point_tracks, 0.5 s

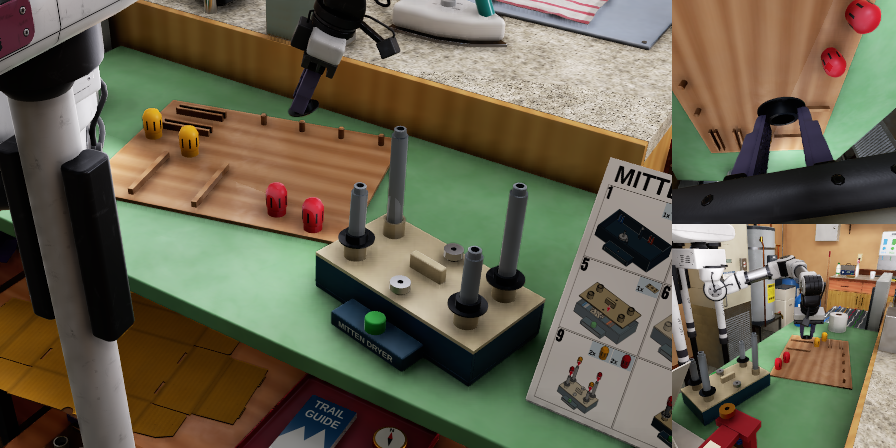R -51 -183 1359, -38 74 55, -7 57 -82, 28. Base. Camera 768, 2 -83 -56
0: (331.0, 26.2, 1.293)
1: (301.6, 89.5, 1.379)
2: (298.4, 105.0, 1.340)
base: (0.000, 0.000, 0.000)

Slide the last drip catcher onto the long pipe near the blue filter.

0: (376.6, 5.9, 1.220)
1: (339.2, 89.2, 1.259)
2: (347.2, 94.1, 1.244)
